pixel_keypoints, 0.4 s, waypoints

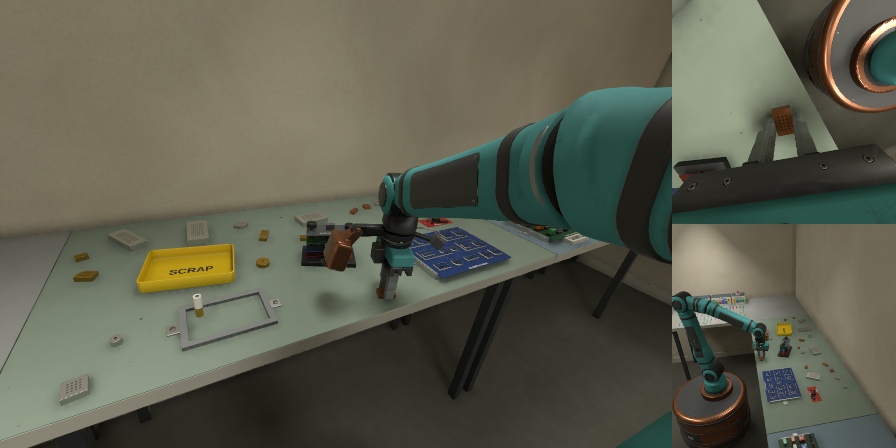R 113 145 678, -8 90 43, 15 44 -88, 24. Base. Camera 436, 8 -90 -44

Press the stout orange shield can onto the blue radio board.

R559517493549584478551592510 B500499500
